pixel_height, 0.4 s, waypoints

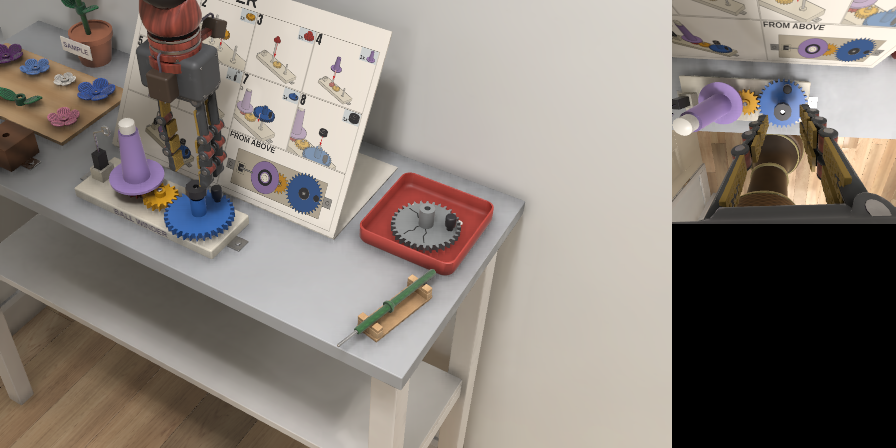R -194 746 933, 0 100 0, 90 0 -45, 44. Base. Camera 873, 0 68 73, 100 0 0

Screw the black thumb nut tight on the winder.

R176135193499500500548 B500500500
